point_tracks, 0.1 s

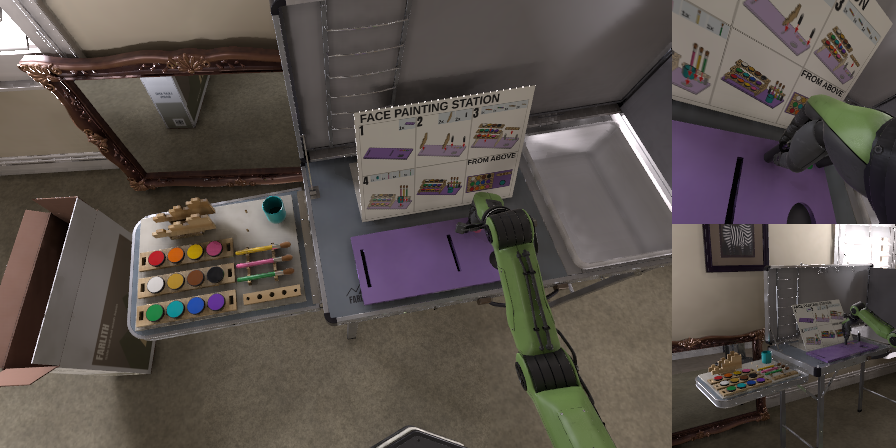R 339 -7 911, 2 41 91, 20 -89 40, 6, tips 14 31 124, 16 59 125, 6 45 69, -10 42 61. Base. Camera 1691, -2 -41 -91
0: (487.9, 197.5, 0.801)
1: (470.4, 225.0, 0.905)
2: (470.9, 215.7, 0.916)
3: (0.014, 0.031, 0.124)
4: (0.016, 0.059, 0.125)
5: (0.006, 0.045, 0.069)
6: (-0.010, 0.042, 0.061)
base: (0.000, 0.000, 0.000)

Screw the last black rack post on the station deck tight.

0: (487.7, 197.6, 0.801)
1: (470.3, 225.0, 0.905)
2: (470.8, 215.8, 0.916)
3: (0.016, 0.030, 0.123)
4: (0.015, 0.064, 0.125)
